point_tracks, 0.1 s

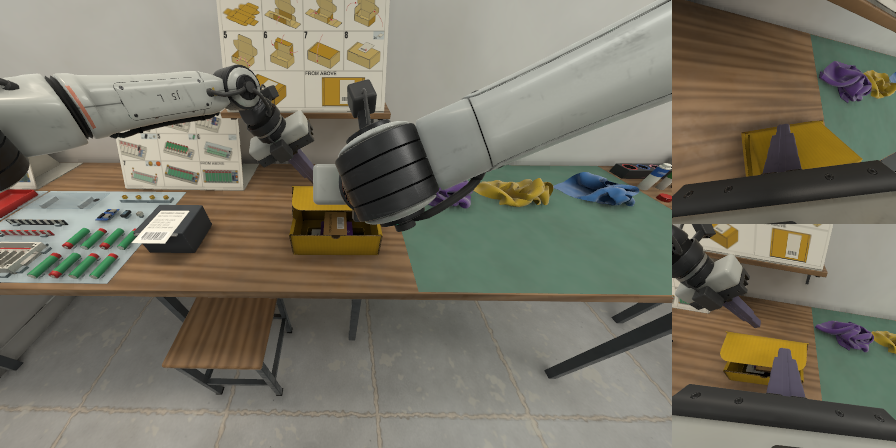R 39 -64 425, 1 -11 99, 100 0 -1, 0. L -50 -112 575, 45 43 78, 89 -34 -32, 0. Base. Head 0 43. Camera 452, 0 -73 -68
0: (362.9, 185.6, 0.306)
1: (350.3, 189.3, 0.425)
2: (360.9, 189.3, 0.425)
10: (286.7, 146.5, 0.481)
11: (318.9, 177.7, 0.571)
12: (312.2, 180.8, 0.578)
base: (0.000, 0.000, 0.000)
head: (-0.001, 0.750)

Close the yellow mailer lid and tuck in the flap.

0: (339.6, 186.9, 0.308)
1: (333.5, 191.3, 0.427)
2: (344.0, 191.3, 0.427)
10: (304.2, 151.9, 0.486)
11: (333.4, 182.0, 0.577)
12: (326.7, 185.1, 0.583)
